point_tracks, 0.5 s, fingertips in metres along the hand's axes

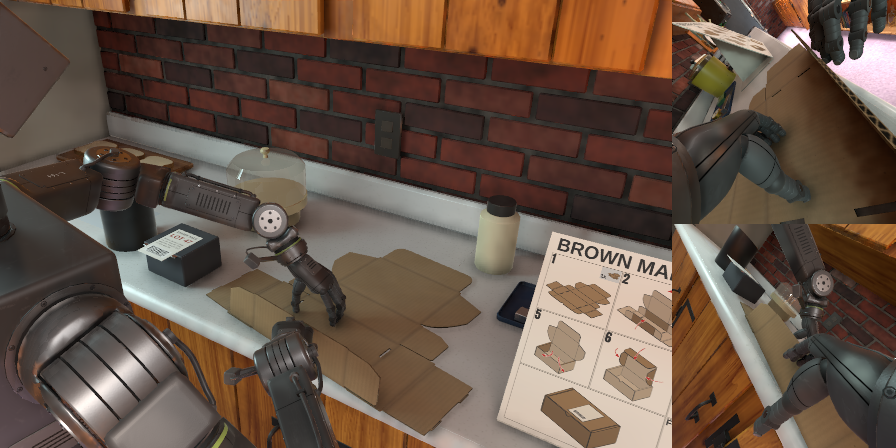R -84 224 980, -1 64 77, -3 -77 64, 81, tips 13 -11 103, 17 85 105, 3 90 105, -9 89 102, -22 85 87. L -40 173 1136, 2 89 46, -88 -20 42, 70, tips 12 3 105, 18 -81 105, 3 -79 105, -10 -81 102, -23 -81 89. Base. Camera 1589, 0 -89 -46
0: (279.9, 321.5, 0.887)
1: (283.7, 387.0, 0.948)
2: (285.1, 331.4, 1.012)
3 thumb: (0.013, -0.011, 0.103)
4 index: (0.017, 0.085, 0.105)
5 middle: (0.003, 0.090, 0.105)
6 ring: (-0.009, 0.089, 0.102)
7 little: (-0.022, 0.085, 0.087)
10: (311.8, 259.5, 1.081)
11: (293.9, 306.8, 1.155)
12: (334.7, 319.3, 1.117)
13 thumb: (0.012, 0.003, 0.105)
14 index: (0.018, -0.081, 0.105)
15 middle: (0.003, -0.079, 0.105)
16 ring: (-0.010, -0.081, 0.102)
17 little: (-0.023, -0.081, 0.089)
base: (0.000, 0.000, 0.000)

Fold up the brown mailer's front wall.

0: (307.0, 294.8, 0.949)
1: (308.8, 369.6, 0.977)
2: (308.7, 325.8, 1.059)
3 thumb: (0.013, -0.010, 0.103)
4 index: (0.017, 0.088, 0.105)
5 middle: (0.003, 0.089, 0.105)
6 ring: (-0.011, 0.093, 0.101)
7 little: (-0.024, 0.089, 0.085)
10: (311.5, 265.1, 1.087)
11: (293.0, 311.8, 1.160)
12: (333.2, 324.8, 1.123)
13 thumb: (0.014, -0.001, 0.105)
14 index: (0.017, -0.080, 0.105)
15 middle: (0.003, -0.084, 0.107)
